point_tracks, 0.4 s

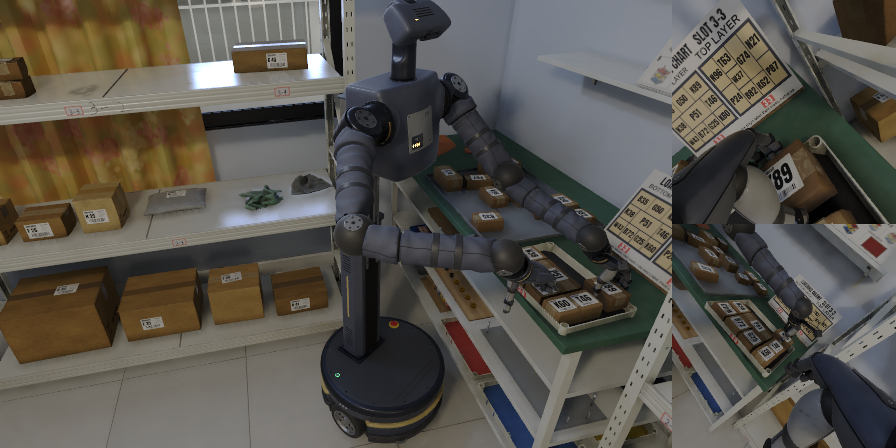R 446 171 1059, 15 80 58, 82 -43 38, 96, tips 15 -12 123, 21 106 124, 4 106 125, -13 107 122, -28 104 102. L 807 197 1318, 4 85 52, -97 16 -18, 68, tips 16 -4 124, 21 -88 125, 4 -87 125, -13 -87 122, -28 -89 109. Base. Camera 940, -4 -85 -52
0: (527.7, 256.8, 0.990)
1: (506.2, 307.3, 1.037)
2: (538.2, 283.3, 1.081)
3: (0.015, -0.012, 0.123)
4: (0.021, 0.106, 0.124)
5: (0.004, 0.106, 0.125)
6: (-0.013, 0.107, 0.122)
7: (-0.028, 0.104, 0.102)
10: (619.8, 256.6, 1.256)
11: (595.1, 292.4, 1.310)
12: (620.7, 286.9, 1.326)
13: (0.016, -0.004, 0.124)
14: (0.021, -0.088, 0.125)
15: (0.004, -0.087, 0.125)
16: (-0.013, -0.087, 0.122)
17: (-0.028, -0.089, 0.109)
base: (0.000, 0.000, 0.000)

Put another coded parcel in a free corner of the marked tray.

0: (527.6, 256.9, 0.990)
1: (506.1, 307.3, 1.037)
2: (538.2, 283.3, 1.081)
10: (618.4, 260.3, 1.263)
11: (595.9, 295.4, 1.318)
12: (617.5, 290.7, 1.332)
13: (0.016, -0.006, 0.124)
14: (0.021, -0.087, 0.125)
17: (-0.028, -0.090, 0.109)
